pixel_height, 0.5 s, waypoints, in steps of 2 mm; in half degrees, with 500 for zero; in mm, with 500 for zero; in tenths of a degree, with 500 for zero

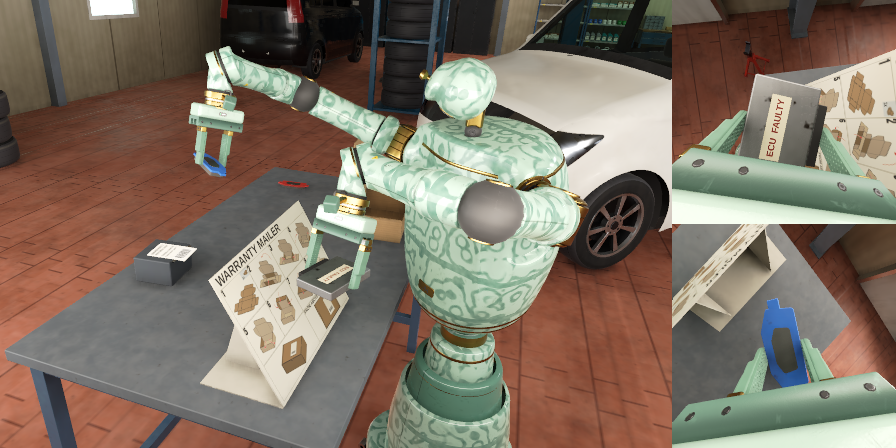R -271 376 1118, -14 96 -26, -76 -27 -59, 47. L 12 496 835, -21 93 -31, -77 4 63, 97. Base. Camera 1571, 2 43 90, 100 -4 0

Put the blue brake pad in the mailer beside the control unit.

R212158599500500500490 L332271538500500500490 B378506346
